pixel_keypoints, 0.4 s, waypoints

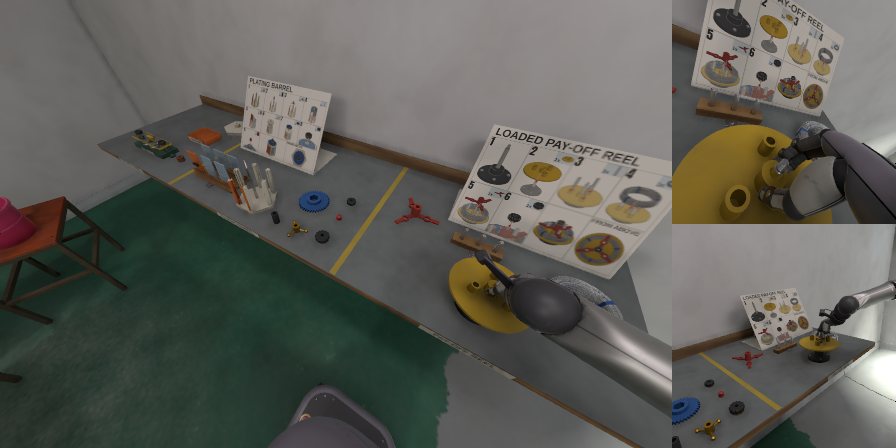R 347 141 485, -9 39 92, 94 -26 21, 21, tips 14 23 104, 20 57 106, 6 55 105, -8 37 47. Base. Head 32 48. Camera 549, 0 -67 -74

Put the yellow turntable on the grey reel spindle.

R697597567646609556655603549t504526490i498485495m499488495r500500500 B500500500
